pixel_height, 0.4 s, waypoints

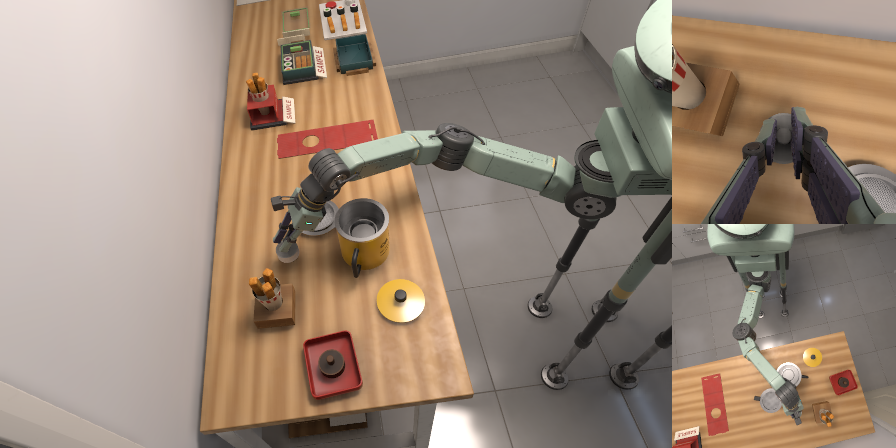R -235 892 635, -56 82 -14, -24 0 97, 14. Base. Camera 976, -10 79 60, 99 12 0

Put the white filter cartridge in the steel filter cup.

R289217174500500500486 B500500500
